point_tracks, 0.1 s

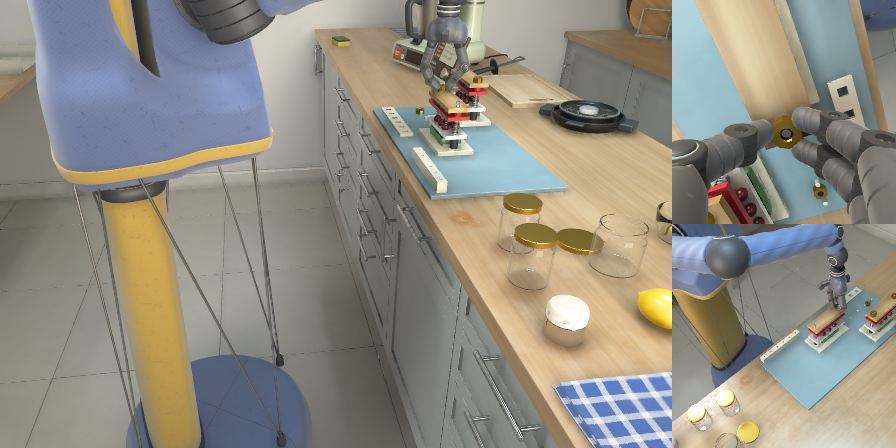R 296 -393 1600, 1 88 48, -96 -13 25, 15, tips 0 -21 176, 15 16 177, -15 18 177. Base. Camera 1518, 0 -87 -48
0: (445.2, 37.2, 1.543)
1: (448.0, 82.1, 1.596)
2: (435.3, 81.3, 1.605)
3: (0.000, -0.021, 0.176)
4: (0.015, 0.016, 0.177)
5: (-0.015, 0.018, 0.177)
base: (0.000, 0.000, 0.000)

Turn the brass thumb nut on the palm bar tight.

0: (445.0, 37.2, 1.544)
1: (444.5, 82.3, 1.596)
2: (438.2, 81.1, 1.607)
3: (0.000, -0.009, 0.172)
4: (0.015, 0.007, 0.174)
5: (-0.015, 0.008, 0.174)
